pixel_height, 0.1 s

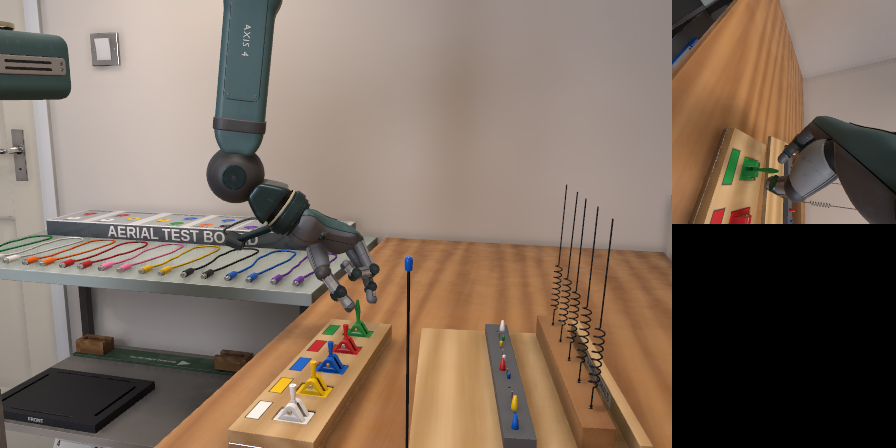R 29 271 865, 40 83 -39, 77 -7 63, 13, tips 15 26 124, 15 66 126, 7 44 72. Base. Camera 342, 0 19 98, 100 1 0

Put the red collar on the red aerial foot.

R358296071500500500496t500503500i500499499m500500502 B500500500
